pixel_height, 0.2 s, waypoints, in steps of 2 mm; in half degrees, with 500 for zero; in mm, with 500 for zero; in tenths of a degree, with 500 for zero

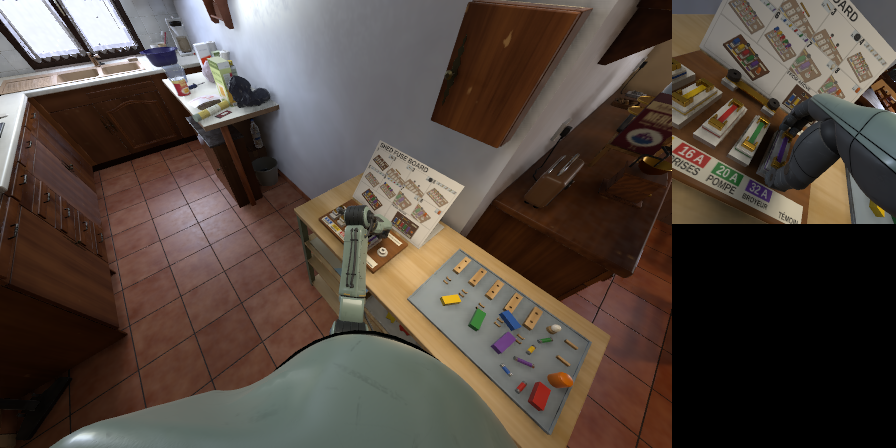R 151 735 552, 0 100 0, 78 0 63, 73, tips 19 9 149, 31 102 151, 8 101 150, -13 51 67. Base. Camera 1614, 0 76 65, 100 0 0

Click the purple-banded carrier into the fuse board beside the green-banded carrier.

R372237441500500500500t500501500i500501499m500500500r500500500
